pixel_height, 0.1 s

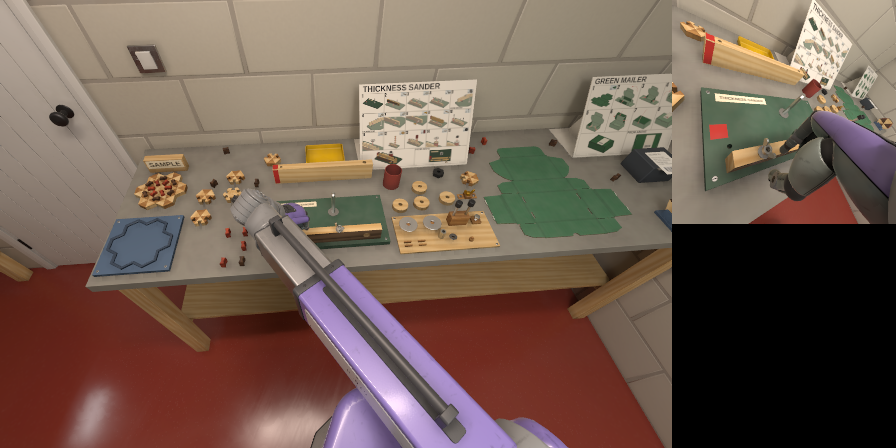R -125 720 523, -2 100 -3, 67 3 74, 10, tips 15 27 122, 15 68 123, 7 36 86, -9 31 78, -18 32 70. Base. Camera 829, 0 80 60, 100 0 0

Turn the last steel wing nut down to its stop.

R292230109501438500500t500500500i500500500m500500500r500499499l500500500 B500500500
